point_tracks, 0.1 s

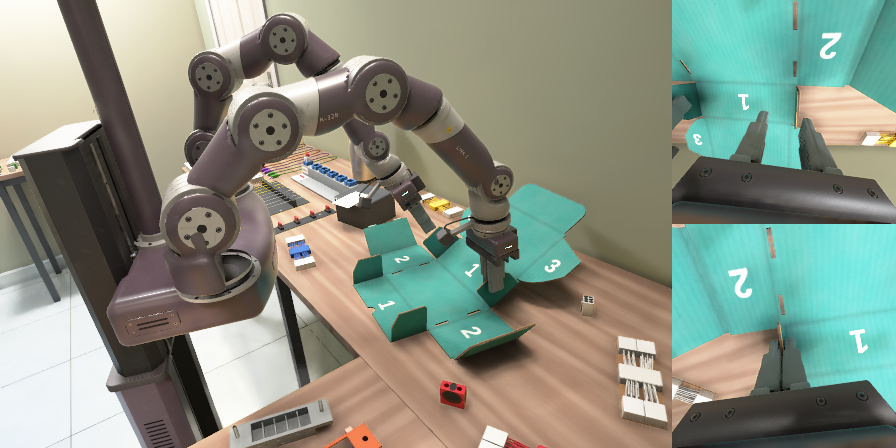R 309 116 857, 20 87 45, -32 -38 87, 7. L 207 -4 1011, 58 73 35, -7 -38 92, 41. Base. Camera 1461, -13 -89 -44
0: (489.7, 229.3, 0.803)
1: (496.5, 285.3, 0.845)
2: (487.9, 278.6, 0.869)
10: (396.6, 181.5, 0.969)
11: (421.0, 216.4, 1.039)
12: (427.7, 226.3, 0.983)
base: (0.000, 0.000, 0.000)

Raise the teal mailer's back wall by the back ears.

0: (488.8, 230.1, 0.802)
1: (495.5, 284.8, 0.848)
2: (489.0, 279.7, 0.865)
10: (396.5, 181.0, 0.970)
11: (420.8, 216.2, 1.039)
12: (427.0, 226.2, 0.983)
